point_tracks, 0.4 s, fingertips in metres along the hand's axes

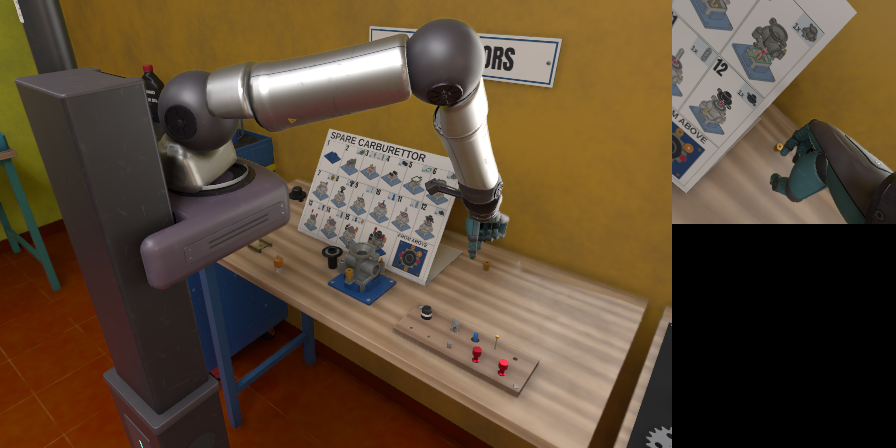R 319 56 1049, 2 88 47, 52 -41 75, 17, tips 15 24 124, 15 69 125, 6 44 74, -10 41 66, -22 39 59. Base. Camera 657, -2 -87 -48
0: (482.0, 200.0, 0.992)
1: (472.6, 251.3, 1.035)
2: (477.4, 244.0, 1.063)
3 thumb: (0.015, 0.024, 0.124)
4 index: (0.015, 0.069, 0.125)
5 middle: (0.006, 0.044, 0.074)
6 ring: (-0.010, 0.041, 0.066)
7 little: (-0.022, 0.039, 0.059)
base: (0.000, 0.000, 0.000)

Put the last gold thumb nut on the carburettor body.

0: (495.2, 200.7, 1.039)
1: (487.9, 250.0, 1.081)
2: (487.7, 242.0, 1.113)
4 index: (0.015, 0.070, 0.125)
6 ring: (-0.010, 0.041, 0.065)
7 little: (-0.021, 0.039, 0.058)
